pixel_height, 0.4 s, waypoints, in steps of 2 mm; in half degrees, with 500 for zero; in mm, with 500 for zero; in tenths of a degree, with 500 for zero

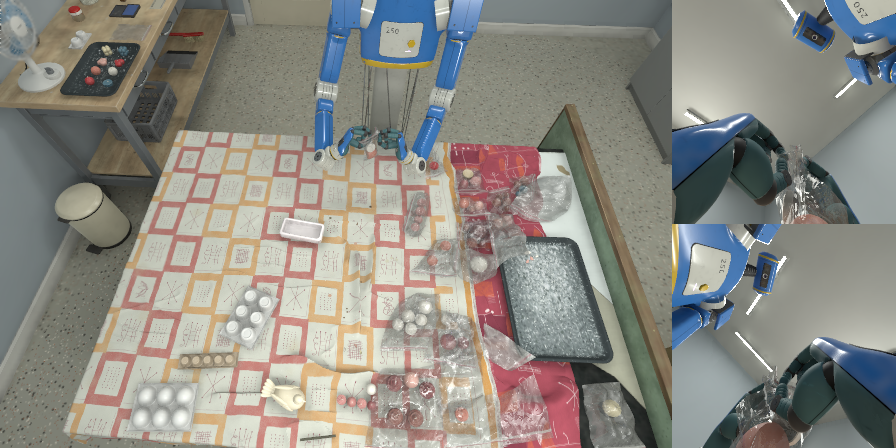R 132 1050 1009, 100 -5 -6, -5 -99 13, 0, tips 18 38 106, 19 51 107, 7 45 62. L 146 1044 1006, -97 -22 6, -22 97 2, 0, tips 13 -44 105, 19 -53 108, 6 -45 63. Base. Camera 2072, -1 86 51, 100 1 0

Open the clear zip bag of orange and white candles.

R370136512t503519488i504483488m500500500 L376135514500500500500t507483489i504517487m500500500 B500500500
